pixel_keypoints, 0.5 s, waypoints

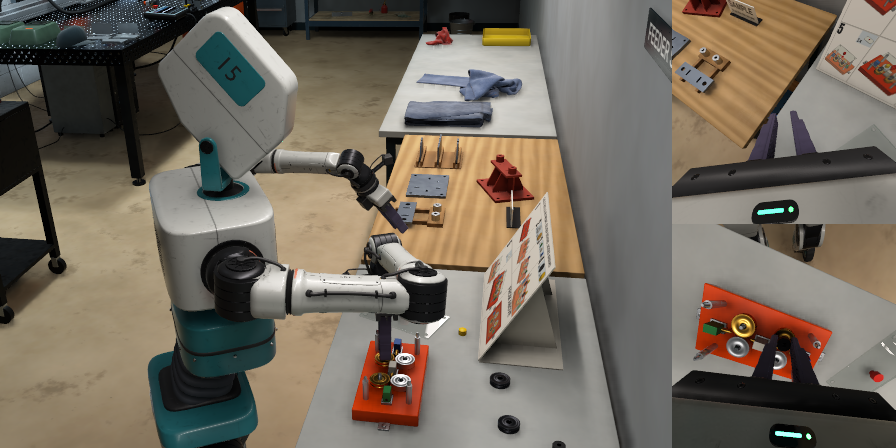R 110 285 1714, 3 90 43, -2 -43 90, 24. L 173 4 2087, 53 61 59, 49 35 -80, 25. Base. Camera 1059, -3 -90 -43

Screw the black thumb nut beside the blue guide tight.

R547617500544688509551684491 L540460500
